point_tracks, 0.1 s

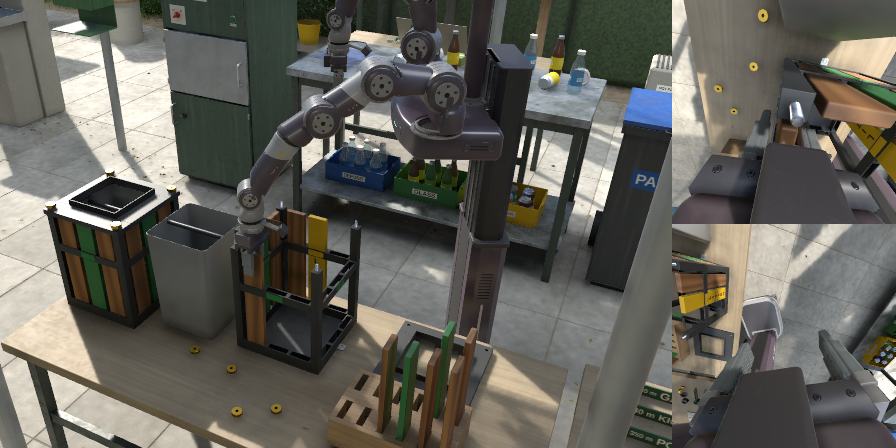R 6 -426 2080, -2 86 51, -1 -51 86, 94. L -224 116 1783, -2 86 51, 44 -45 78, 37. Base. Camera 1323, 2 -86 -51
0: (337.8, 51.5, 2.018)
1: (337.2, 95.2, 2.031)
2: (336.7, 83.0, 2.129)
10: (250.7, 227.9, 1.722)
11: (258.3, 260.4, 1.805)
12: (247.0, 270.9, 1.761)
base: (0.000, 0.000, 0.000)

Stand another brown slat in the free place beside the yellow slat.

0: (337.9, 51.4, 2.018)
1: (337.3, 95.1, 2.031)
2: (336.8, 83.0, 2.129)
10: (250.3, 221.0, 1.711)
11: (257.9, 253.9, 1.795)
12: (246.5, 264.4, 1.750)
